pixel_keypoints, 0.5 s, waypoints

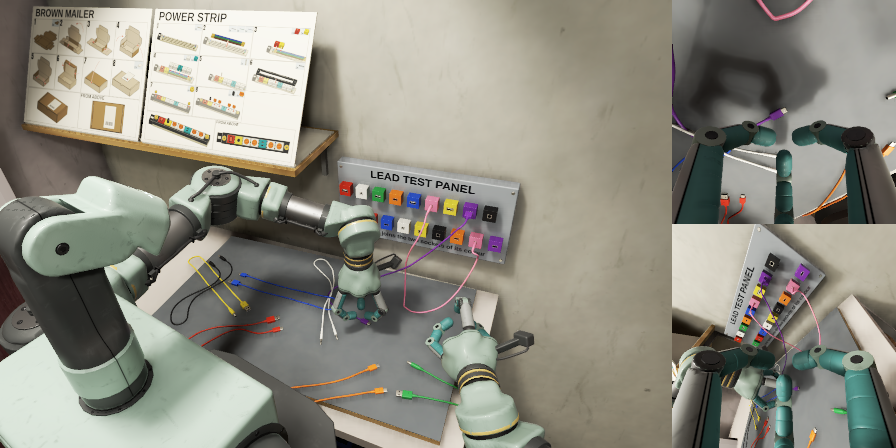R 221 166 829, 5 -45 89, 5 89 45, 22, tips 0 -19 133, 16 10 133, -16 10 133. L 56 203 1021, 6 83 56, 82 28 -50, 20, tips 0 18 133, 16 -9 133, -16 -9 133. Base. Camera 799, -6 -83 -56

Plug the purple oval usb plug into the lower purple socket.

R634706500620622502619646499t500500500i501500500m500500500 L530592531537654532525645528t500500500i500500500m500500500 B500500500
